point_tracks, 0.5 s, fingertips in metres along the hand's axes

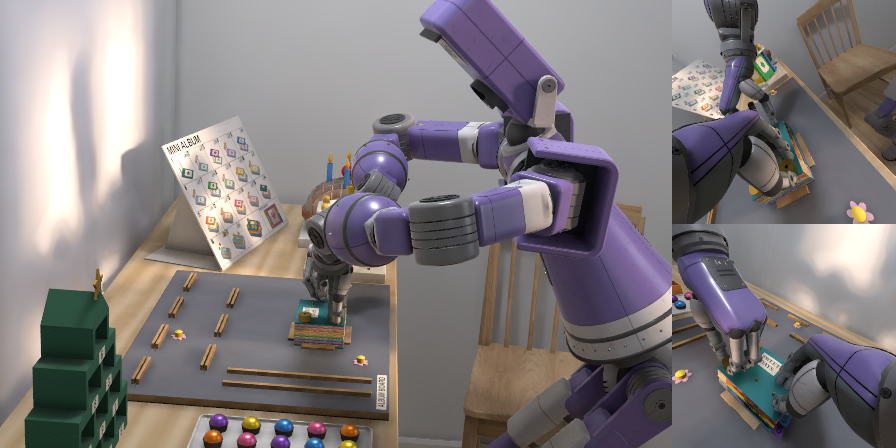R -10 135 1957, 3 100 -4, -96 2 -27, 14, tips 15 33 124, 23 61 125, 6 61 125, -10 41 66. L 0 163 1867, -6 96 29, -1 29 -96, 15, tips 16 -31 124, 24 -60 125, 7 -61 125, -10 -40 59. Base. Camera 763, 6 -96 -28
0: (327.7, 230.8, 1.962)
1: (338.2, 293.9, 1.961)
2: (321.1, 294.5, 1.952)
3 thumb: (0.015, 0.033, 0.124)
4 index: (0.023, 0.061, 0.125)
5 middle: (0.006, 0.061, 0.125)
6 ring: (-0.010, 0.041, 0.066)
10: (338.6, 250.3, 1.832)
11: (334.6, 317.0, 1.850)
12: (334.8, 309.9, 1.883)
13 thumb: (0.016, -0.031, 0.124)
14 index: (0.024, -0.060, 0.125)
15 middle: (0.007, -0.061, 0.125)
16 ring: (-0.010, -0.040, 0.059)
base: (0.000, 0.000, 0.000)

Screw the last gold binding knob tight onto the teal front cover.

0: (327.8, 232.1, 1.963)
1: (339.2, 295.1, 1.963)
2: (320.9, 295.9, 1.953)
5 middle: (0.005, 0.064, 0.127)
10: (338.8, 250.3, 1.833)
11: (333.7, 315.4, 1.858)
12: (336.1, 311.6, 1.876)
13 thumb: (0.017, -0.056, 0.114)
14 index: (0.021, -0.047, 0.120)
15 middle: (0.006, -0.046, 0.118)
16 ring: (-0.010, -0.041, 0.057)
